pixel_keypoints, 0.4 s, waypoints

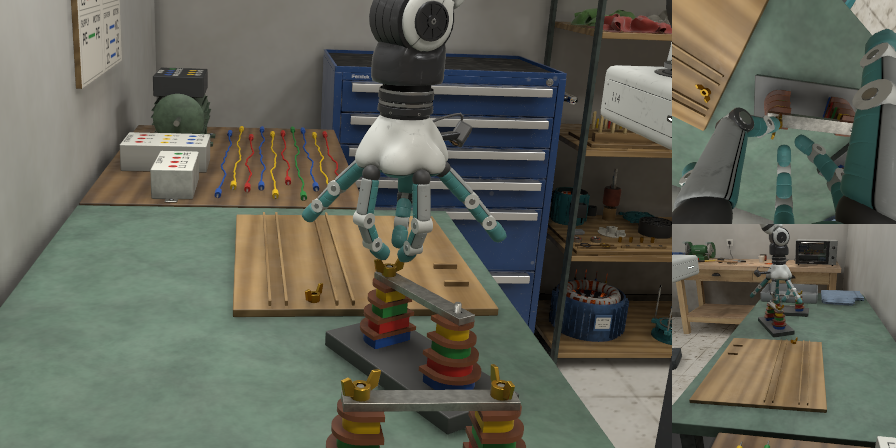R 69 23 933, -4 95 31, -22 29 -93, 28, tips 0 -22 145, 112 -36 130, 13 18 145, -13 18 146, -112 -36 130. Base. Camera 451, 4 -95 -31

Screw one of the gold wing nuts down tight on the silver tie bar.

R561372509557515506552533511t500504499i500500500m497497499r502497499l500500500 B500500500
